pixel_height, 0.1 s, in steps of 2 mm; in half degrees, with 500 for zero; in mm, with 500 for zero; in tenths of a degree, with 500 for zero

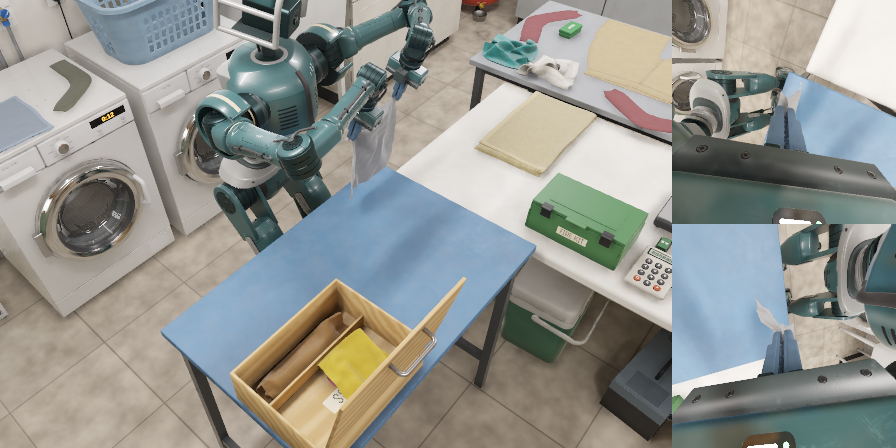R 11 990 1307, -24 96 17, -77 -29 56, 3. L 146 989 1494, -24 96 17, 78 29 -55, 3. Base. Camera 2084, -3 72 70, 100 4 0

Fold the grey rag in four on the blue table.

R352134547500500500501 L396094547500500500502 B500500500
